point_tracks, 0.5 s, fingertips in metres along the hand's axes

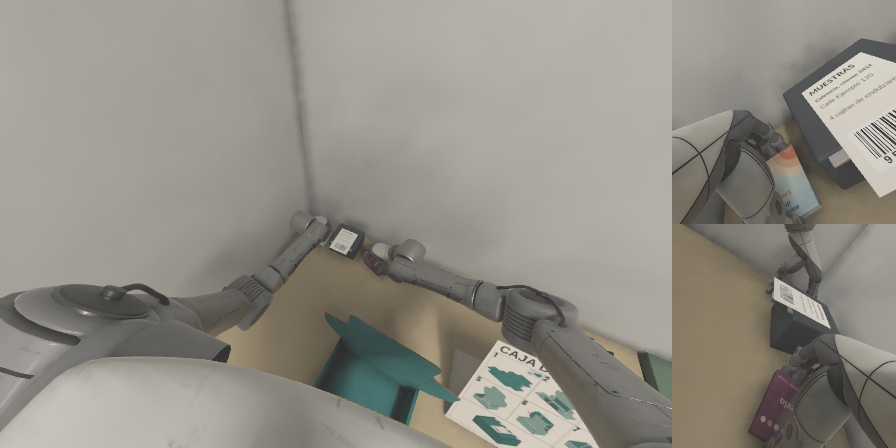R 162 171 928, 0 65 76, -63 -59 50, 81, tips 11 3 134, 25 99 136, 6 100 136, -12 100 131. L -59 60 1022, 0 65 76, -43 69 -59, 80, tips 11 -3 134, 25 -100 135, 7 -100 135, -11 -100 131. Base. Camera 1614, 0 -65 -76
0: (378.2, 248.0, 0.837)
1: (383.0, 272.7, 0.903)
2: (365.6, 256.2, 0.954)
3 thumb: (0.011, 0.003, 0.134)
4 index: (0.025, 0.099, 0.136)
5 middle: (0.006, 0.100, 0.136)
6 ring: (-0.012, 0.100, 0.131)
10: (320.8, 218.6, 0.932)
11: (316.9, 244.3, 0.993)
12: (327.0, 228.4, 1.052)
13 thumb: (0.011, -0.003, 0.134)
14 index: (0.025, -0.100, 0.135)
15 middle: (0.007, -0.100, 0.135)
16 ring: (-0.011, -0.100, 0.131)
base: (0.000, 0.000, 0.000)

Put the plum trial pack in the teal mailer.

0: (380.3, 239.7, 0.797)
1: (383.7, 264.9, 0.867)
2: (368.1, 250.5, 0.910)
3 thumb: (0.012, 0.016, 0.134)
4 index: (0.025, 0.092, 0.136)
5 middle: (0.006, 0.096, 0.135)
6 ring: (-0.012, 0.098, 0.131)
10: (320.2, 209.3, 0.890)
11: (317.1, 235.4, 0.956)
12: (326.0, 221.8, 1.006)
13 thumb: (0.012, -0.016, 0.134)
14 index: (0.024, -0.092, 0.135)
15 middle: (0.007, -0.097, 0.135)
16 ring: (-0.011, -0.098, 0.131)
